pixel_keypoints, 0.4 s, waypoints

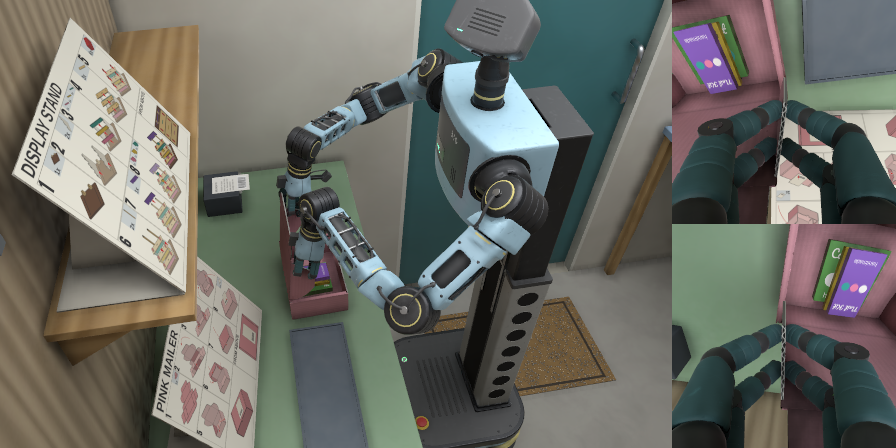R -118 -33 1548, -18 73 65, 36 67 -65, 0, tips 19 -7 130, 19 7 130, -19 6 130, -19 -8 131. L -78 116 1398, -19 71 68, 3 69 -72, 0, tips 19 6 130, 19 -7 130, -19 -12 129, -19 2 128. Base. Camera 2068, -2 -71 -70

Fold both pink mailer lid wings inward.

R484439511466484505466491504t500513493i500480488m500481488r500522488 L498518524479576512477563515t500486493i500522487m500512495r500485491 B500500500
